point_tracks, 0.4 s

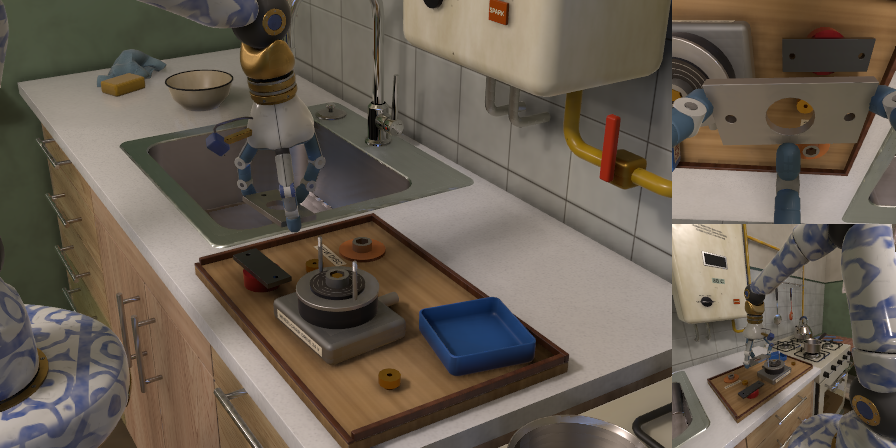R -57 -33 1208, 13 85 50, -6 -50 86, 76, tips 0 -60 146, 58 36 146, -6 7 142. Base. Camera 660, -2 -90 -44
0: (277.3, 115.9, 1.148)
1: (292.7, 215.9, 1.166)
2: (291.6, 181.5, 1.250)
3: (0.000, -0.060, 0.146)
4: (0.058, 0.036, 0.146)
5: (-0.006, 0.007, 0.142)
base: (0.000, 0.000, 0.000)

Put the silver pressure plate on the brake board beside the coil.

0: (257.2, 158.5, 1.209)
1: (272.7, 249.6, 1.236)
2: (272.6, 219.8, 1.305)
3: (0.001, -0.042, 0.145)
4: (0.039, 0.013, 0.146)
5: (-0.003, 0.006, 0.140)
